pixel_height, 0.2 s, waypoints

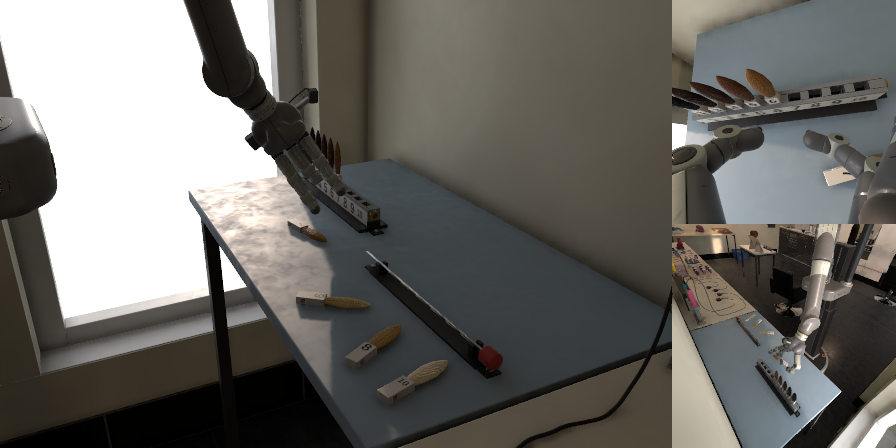R -53 405 1217, 49 79 36, 28 24 -93, 43, tips 0 -34 158, 30 125 157, 0 32 160, -30 125 157. Camera 500, -1 40 92, 100 2 0

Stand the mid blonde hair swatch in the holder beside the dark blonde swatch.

R310169098507509515499t500500500i500500500m500500500r500500500
